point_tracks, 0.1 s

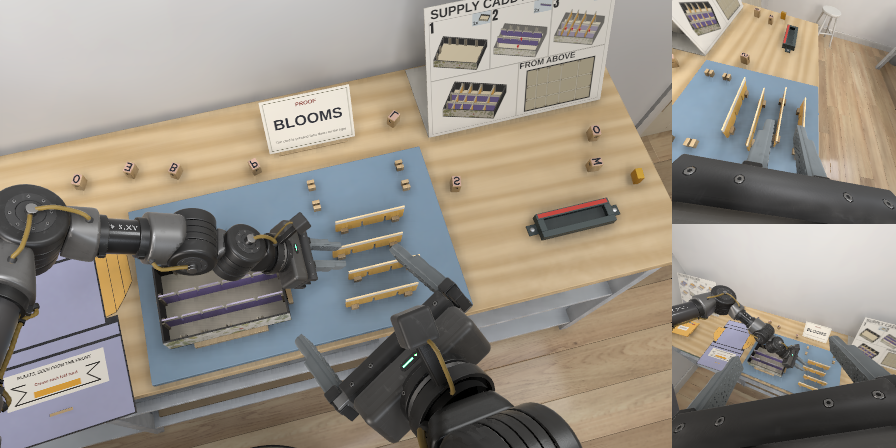R 19 73 577, -47 -43 77, 72 -69 5, 110. L -1 58 1149, 76 6 64, 24 90 -36, 26. Base. Camera 2072, -1 -37 -93
0: (432.3, 384.7, 0.485)
1: (304.0, 351.8, 0.574)
2: (406.4, 253.5, 0.581)
10: (280.9, 253.1, 1.072)
11: (337.7, 266.3, 1.141)
12: (331.7, 243.3, 1.158)
base: (0.000, 0.000, 0.000)

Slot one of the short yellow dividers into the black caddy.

0: (432.6, 384.4, 0.484)
1: (304.1, 351.5, 0.573)
2: (406.5, 253.1, 0.580)
10: (314.9, 251.0, 1.103)
11: (369.0, 262.9, 1.171)
12: (362.5, 240.5, 1.187)
